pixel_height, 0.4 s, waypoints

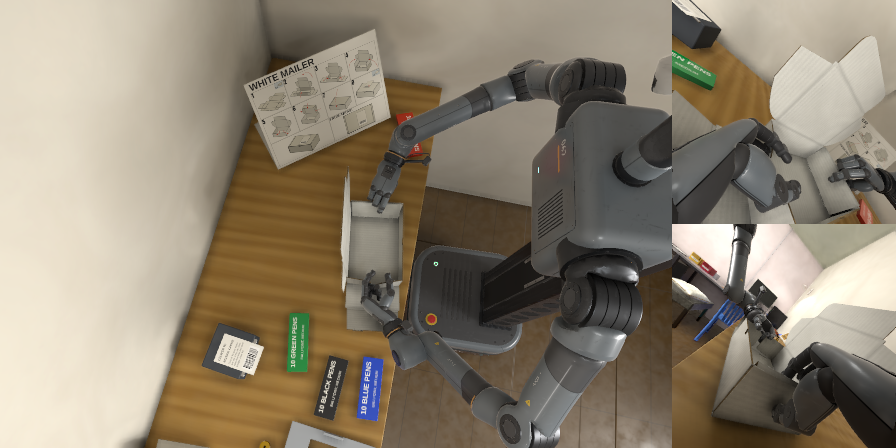R 122 1256 493, -25 86 -44, -37 -50 -78, 8, tips 14 28 123, 25 58 122, 6 47 64, -14 43 56. L 115 1241 274, 20 17 96, 97 -18 -17, 14, tips 20 -25 123, 25 -66 124, 6 -44 73, -13 -41 65. Base. Camera 1309, -1 94 33, 100 1 0

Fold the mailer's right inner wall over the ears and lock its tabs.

R377210037500500498493t502508499i500502501m500497504r500498504 L377277060500501499504t497501500i501496500m500500500r500500500 B500500500
